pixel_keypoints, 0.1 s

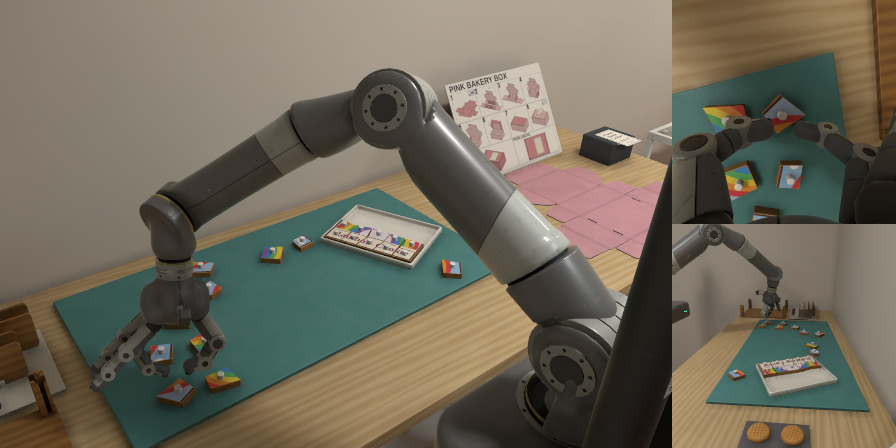R -272 253 1034, -5 97 25, -94 4 -34, 21, tips 0 -24 158, 30 124 157, 0 21 160, -30 124 157. Base. Camera 806, 0 -86 -51

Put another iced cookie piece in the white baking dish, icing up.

R339632504350728503328731505t500500500i500499501m500500500r500500500 B500500500
